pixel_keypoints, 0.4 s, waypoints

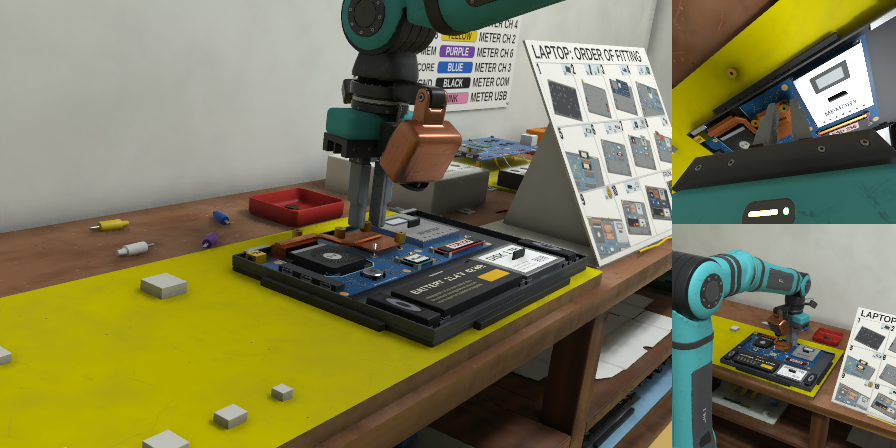R 36 -9 913, -10 96 26, 83 -6 56, 18. Camera 1086, 10 -96 -27

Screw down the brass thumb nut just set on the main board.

R541330500523487506537485495
